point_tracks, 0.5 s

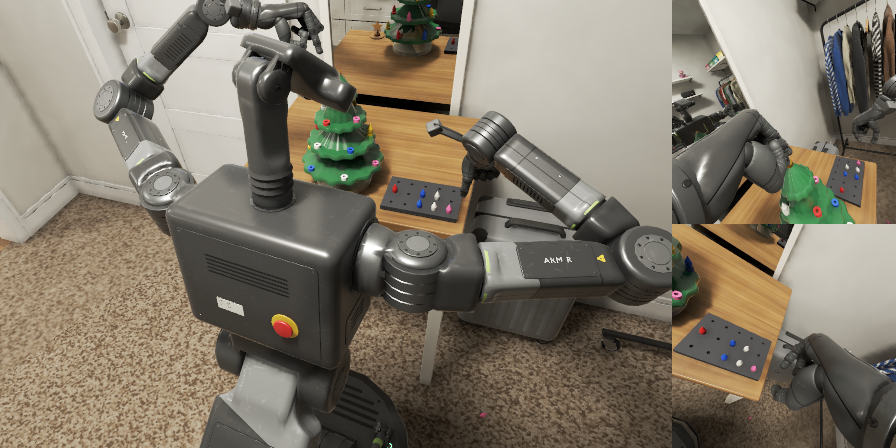R 288 -84 1005, -6 69 72, 46 -62 64, 16, tips 15 25 124, 15 69 125, 6 43 74, -10 40 66, -21 39 60. L -40 -373 977, 62 65 44, -75 65 8, 0, tips 21 -44 80, 17 -48 125, 6 -44 74, -10 -40 66, -22 -39 60. Base. Camera 1596, -7 -71 -70
0: (482.1, 139.7, 0.919)
1: (463.9, 189.5, 0.994)
2: (468.4, 180.2, 1.017)
3: (0.015, 0.025, 0.124)
4: (0.015, 0.069, 0.125)
5: (0.006, 0.043, 0.074)
6: (-0.010, 0.040, 0.066)
7: (-0.021, 0.039, 0.060)
10: (278.7, -0.9, 0.924)
11: (312.9, 51.2, 0.978)
12: (319.9, 44.8, 0.977)
13: (0.021, -0.044, 0.080)
14: (0.017, -0.048, 0.125)
15: (0.006, -0.044, 0.074)
16: (-0.010, -0.040, 0.066)
17: (-0.022, -0.039, 0.060)
base: (0.000, 0.000, 0.000)

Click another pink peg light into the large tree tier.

0: (516.6, 172.6, 0.898)
1: (497.2, 222.4, 0.969)
2: (500.8, 212.6, 0.992)
4: (0.015, 0.070, 0.126)
6: (-0.010, 0.040, 0.065)
7: (-0.021, 0.039, 0.059)
10: (279.0, -0.7, 0.925)
11: (313.0, 51.5, 0.978)
12: (320.1, 45.1, 0.976)
14: (0.016, -0.048, 0.125)
15: (0.006, -0.043, 0.074)
16: (-0.010, -0.040, 0.067)
